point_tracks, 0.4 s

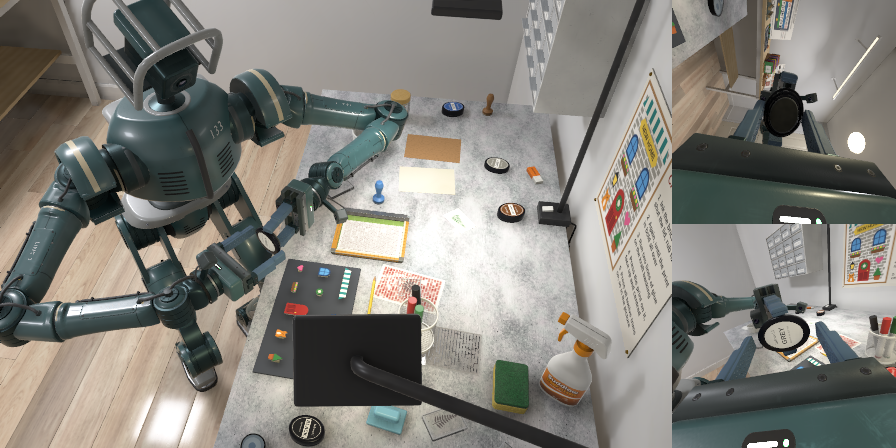R -142 41 1131, 71 -52 48, 70 51 -50, 84. L -127 27 1140, -50 64 -58, -3 -69 -73, 52. Base. Camera 1086, -2 -68 -73
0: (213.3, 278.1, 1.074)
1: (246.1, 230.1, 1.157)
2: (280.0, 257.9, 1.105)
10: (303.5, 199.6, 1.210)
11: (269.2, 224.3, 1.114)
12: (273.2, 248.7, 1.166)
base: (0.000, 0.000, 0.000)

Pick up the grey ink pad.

0: (217.2, 275.1, 1.078)
1: (249.7, 227.5, 1.161)
2: (283.6, 255.1, 1.110)
10: (303.5, 199.6, 1.210)
11: (269.5, 226.0, 1.117)
12: (272.9, 247.0, 1.163)
